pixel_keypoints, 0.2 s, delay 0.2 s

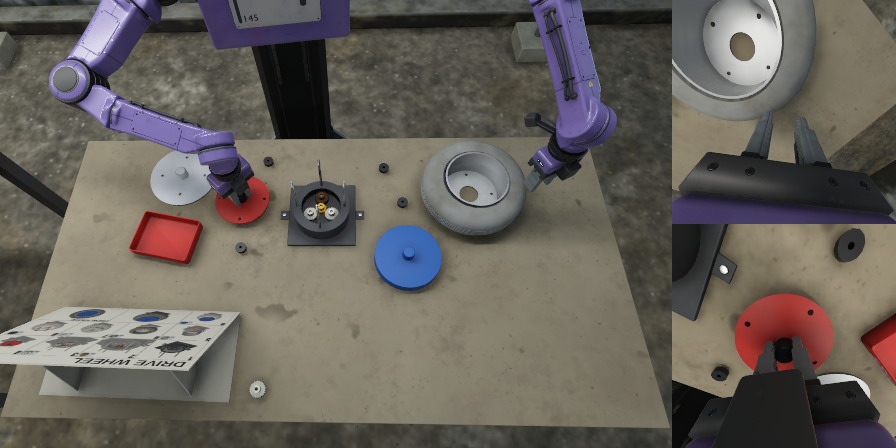R -243 -72 1057, 3 41 91, -72 64 -27, 25. L 461 -98 943, 3 42 91, 90 -40 15, 32. Base. Camera 957, -3 -42 -91

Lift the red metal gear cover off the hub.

R393423514414449514397471511 L724389501 B500500500
